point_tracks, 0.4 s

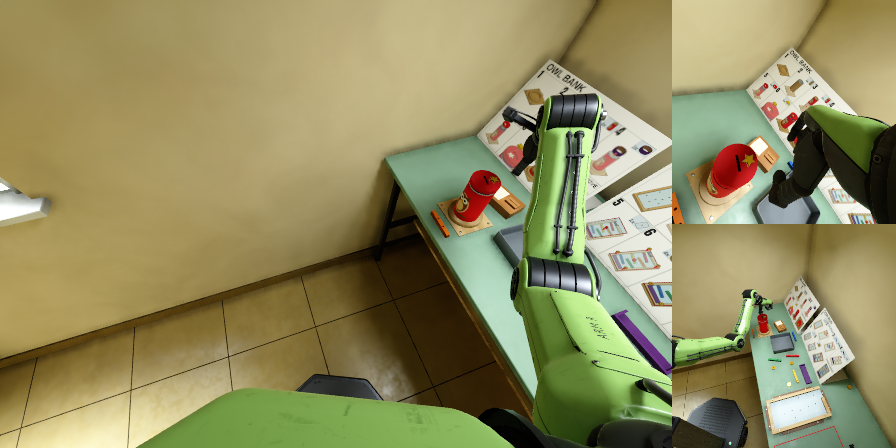R 443 -141 676, 1 55 83, 69 -61 40, 32, tips 16 14 108, 16 79 109, 6 44 74, -10 40 66. Base. Camera 722, 0 -56 -83
0: (552.6, 120.7, 0.576)
1: (516.1, 169.5, 0.666)
2: (525.4, 157.9, 0.686)
3: (0.016, 0.014, 0.108)
4: (0.016, 0.079, 0.109)
5: (0.006, 0.044, 0.074)
6: (-0.010, 0.040, 0.066)
base: (0.000, 0.000, 0.000)

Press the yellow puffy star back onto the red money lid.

done
